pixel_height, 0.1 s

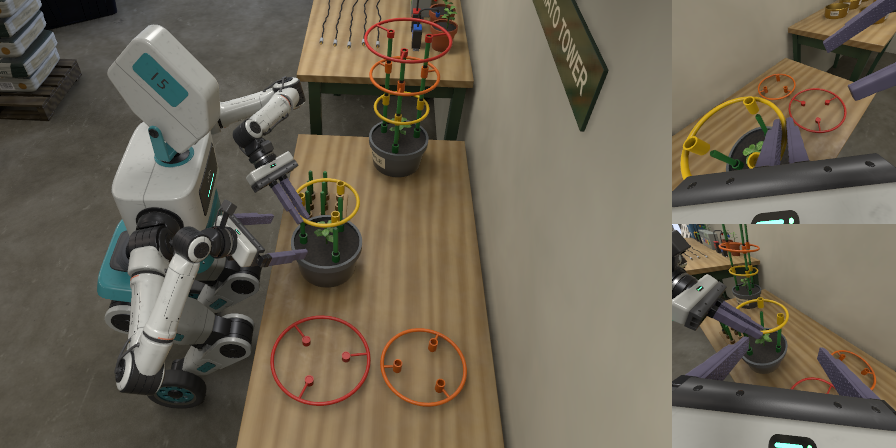R -130 989 885, 65 52 55, 62 5 -78, 128. L -97 1054 1010, 54 62 -57, -73 0 -68, 11. Base. Camera 1333, 0 73 68, 100 1 0

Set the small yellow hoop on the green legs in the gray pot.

R283235344 L301220264500500500489 B500500500
